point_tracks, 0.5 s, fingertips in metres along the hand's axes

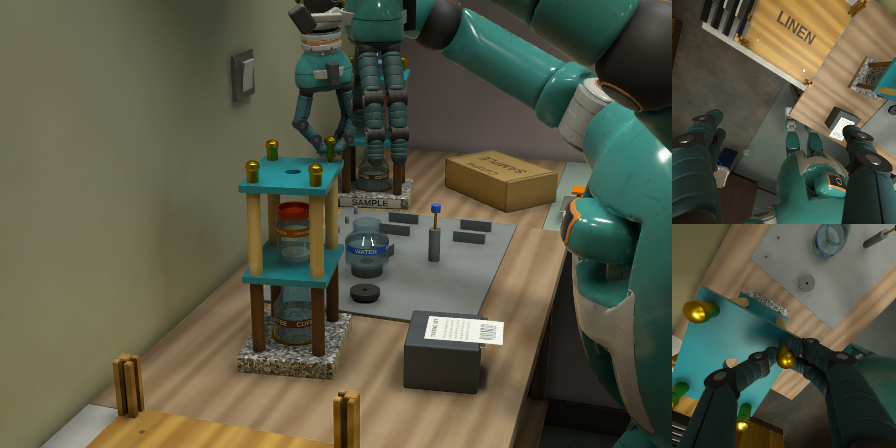R -11 -124 1426, 7 92 38, 92 -21 34, 5, tips 0 -13 145, 12 9 146, -12 10 146. L 37 -95 943, 1 94 34, -16 -34 93, 126, tips 0 75 145, 12 -74 147, -12 -74 147. Base. Camera 703, -1 -94 -34
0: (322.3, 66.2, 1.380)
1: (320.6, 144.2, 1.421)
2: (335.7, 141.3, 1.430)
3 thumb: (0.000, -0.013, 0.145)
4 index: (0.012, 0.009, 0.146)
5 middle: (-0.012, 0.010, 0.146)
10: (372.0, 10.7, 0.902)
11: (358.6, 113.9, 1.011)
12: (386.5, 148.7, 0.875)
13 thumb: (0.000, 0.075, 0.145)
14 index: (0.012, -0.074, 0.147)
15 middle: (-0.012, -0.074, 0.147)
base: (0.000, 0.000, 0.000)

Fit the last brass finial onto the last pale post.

0: (322.4, 75.7, 1.384)
1: (322.3, 152.9, 1.427)
2: (334.2, 150.5, 1.433)
3 thumb: (0.000, 0.011, 0.133)
4 index: (0.012, -0.010, 0.137)
5 middle: (-0.012, -0.008, 0.138)
10: (371.8, 10.4, 0.902)
11: (358.4, 113.6, 1.011)
12: (386.3, 148.4, 0.875)
